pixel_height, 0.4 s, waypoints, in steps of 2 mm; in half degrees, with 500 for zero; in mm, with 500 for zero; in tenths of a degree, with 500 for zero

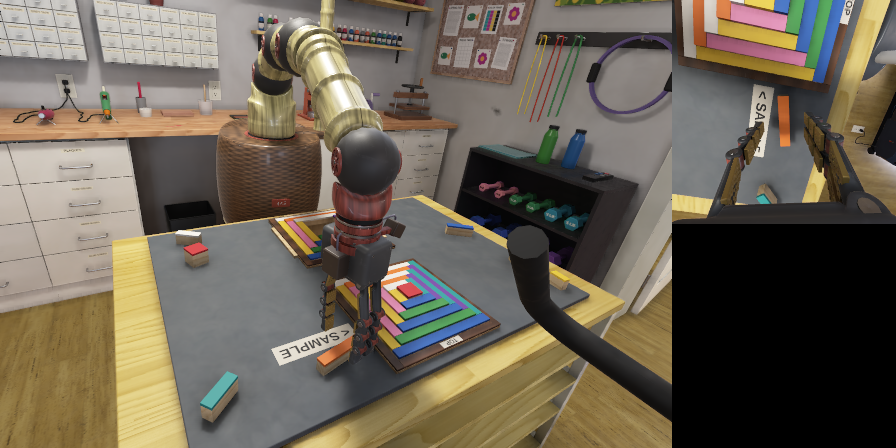R 48 395 424, 0 100 0, 68 0 -73, 65. Base. Camera 1322, 4 44 90, 100 -9 0

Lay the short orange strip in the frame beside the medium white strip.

R343339455500500500460 B500500500
